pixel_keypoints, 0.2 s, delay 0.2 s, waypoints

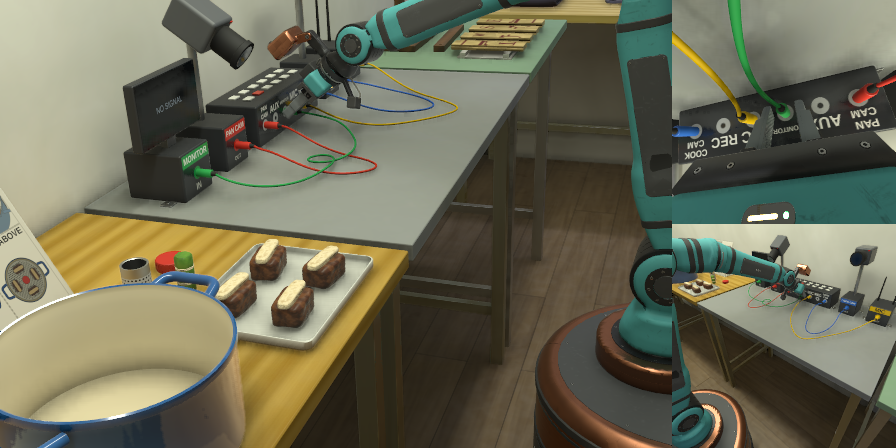R -94 -251 1872, -65 53 55, -38 40 -84, 31. Camera 1439, -6 -91 -41

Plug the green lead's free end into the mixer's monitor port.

R493274499463321499453331499
